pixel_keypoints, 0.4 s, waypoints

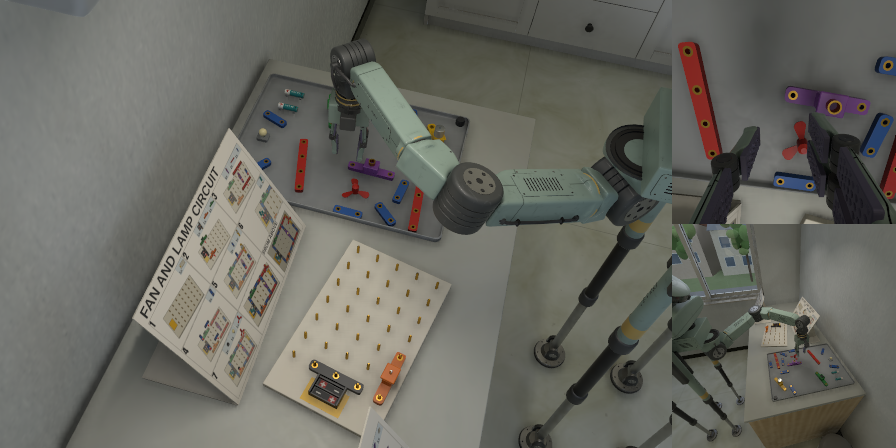R 26 -169 1502, -3 58 81, 99 12 -6, 42. Base. Camera 1227, 3 -58 -82

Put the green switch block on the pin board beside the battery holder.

R502256560487316555514317557
